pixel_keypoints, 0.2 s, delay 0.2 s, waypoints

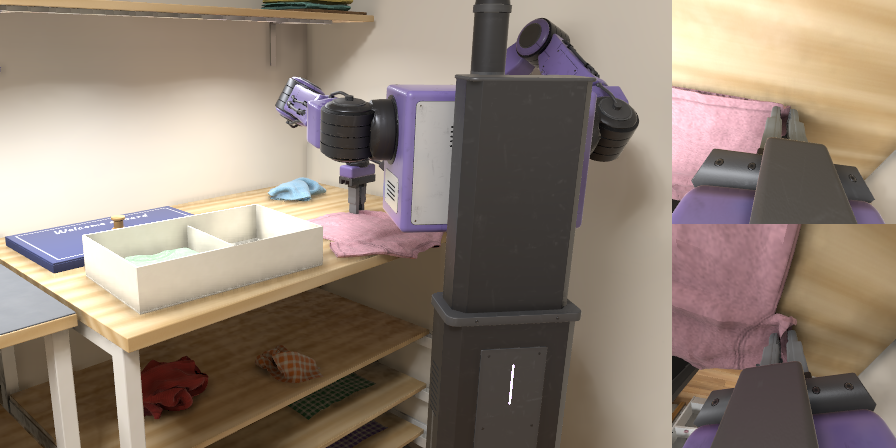R 249 -9 1676, -1 96 28, 25 -27 93, 13. L 57 -43 1787, -1 96 27, 71 -19 68, 12. Base. Camera 455, 1 -96 -27

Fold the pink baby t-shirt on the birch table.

R596427497594498499594494494 L519413499521476497516479500 B500500500
